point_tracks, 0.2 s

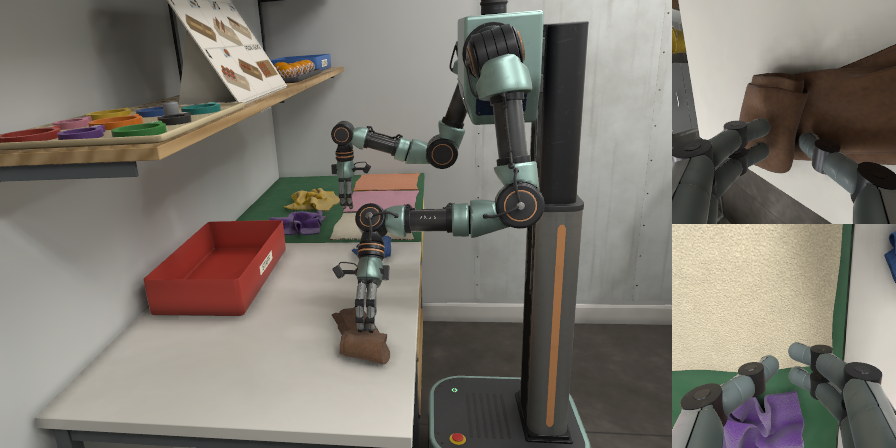R 40 -69 1818, 7 94 32, -17 33 -93, 8, tips 0 -13 145, 12 12 147, -12 11 146. L 67 217 1167, -7 95 -31, 20 32 93, 24, tips 0 21 145, 12 -20 146, -12 -20 146. Base. Camera 630, -7 -94 -32
0: (344.6, 166.9, 1.779)
1: (347.7, 200.9, 1.830)
2: (346.4, 203.3, 1.805)
3: (0.000, -0.013, 0.145)
4: (0.012, 0.012, 0.147)
5: (-0.012, 0.011, 0.146)
10: (369.2, 270.0, 1.204)
11: (368.0, 326.3, 1.188)
12: (365.0, 323.3, 1.147)
13: (0.000, 0.021, 0.145)
14: (0.012, -0.020, 0.146)
15: (-0.012, -0.020, 0.146)
base: (0.000, 0.000, 0.000)

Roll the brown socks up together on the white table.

0: (344.6, 166.9, 1.779)
1: (347.6, 200.9, 1.830)
2: (346.4, 203.3, 1.805)
3: (0.000, -0.014, 0.146)
4: (0.012, 0.012, 0.146)
10: (368.7, 266.2, 1.200)
11: (369.0, 321.7, 1.200)
12: (365.9, 321.6, 1.158)
13: (0.000, 0.022, 0.145)
